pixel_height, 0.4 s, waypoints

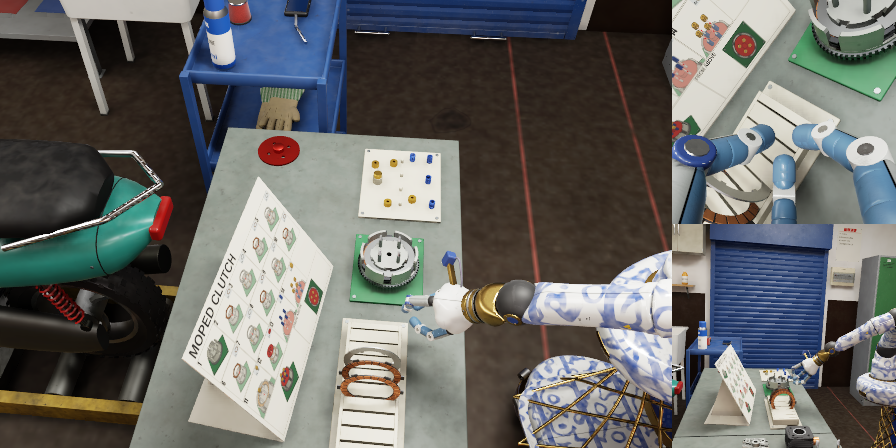R 137 1078 691, -60 70 39, 76 65 -1, 17, tips 0 -16 146, 14 8 147, -15 9 146. Base. Camera 1212, -1 76 65, 100 1 0

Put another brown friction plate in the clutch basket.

R405346152453522496501i500501499m500500500 B500500500
